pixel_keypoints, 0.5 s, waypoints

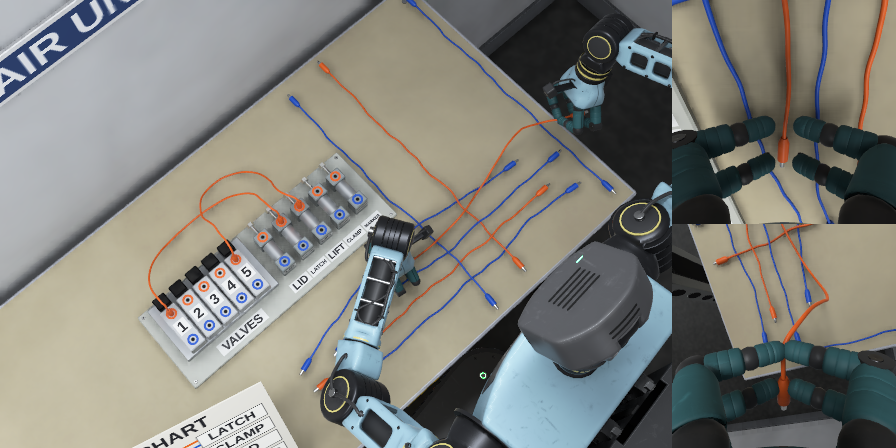R 444 -198 1648, -12 56 82, -40 -79 47, 0, tips 19 -6 108, 19 7 109, -19 11 108, -19 -11 108. L 116 94 1749, 6 32 94, 54 79 -30, 13, tips 19 15 109, 19 -14 109, -19 -15 109, -19 15 109. Base. Camera 1703, -4 -33 -94

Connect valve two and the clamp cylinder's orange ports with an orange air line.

R748283500t500504498i500494495m500493496r500506495 L556550515561585514551563515t500500500i500500500m500500500r500501500 B500500500
